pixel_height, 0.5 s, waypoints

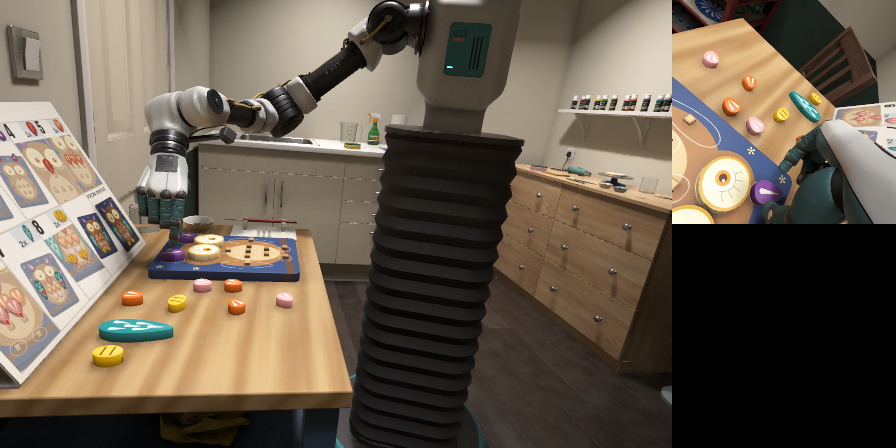R -259 239 661, 0 100 0, 26 0 -97, 20, tips 15 22 125, 15 71 126, 6 43 73, -10 41 63, -21 39 58. Base. Camera 305, 3 28 96, 100 -9 0

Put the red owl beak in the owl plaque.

R174234065500500500501t500500500i500499500m500500501r500499502l500501502 B488496500
